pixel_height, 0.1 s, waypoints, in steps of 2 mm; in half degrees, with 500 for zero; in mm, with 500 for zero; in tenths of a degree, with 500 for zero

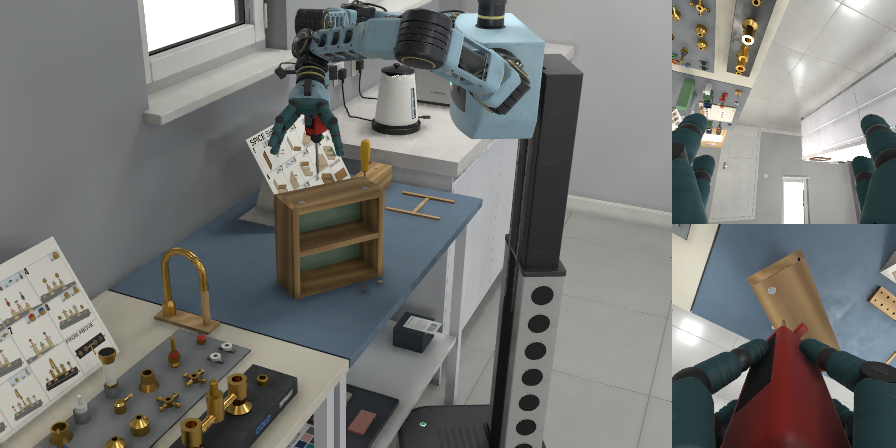R -48 588 1815, 3 100 2, -5 -2 100, 21, tips 19 -19 130, 19 19 130, -19 16 130, -19 -16 130. L -60 544 1502, -5 71 -70, 100 0 -7, 112, tips 19 66 131, 19 -66 131, -19 -66 131, -19 65 132. Base. Camera 1869, 0 43 90, 100 0 0

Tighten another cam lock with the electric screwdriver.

R301118641499500503486t499525488i503460475m502460471r503538474 L306144663501500500499t500499500i500500500m500500500r500500500 B499500500
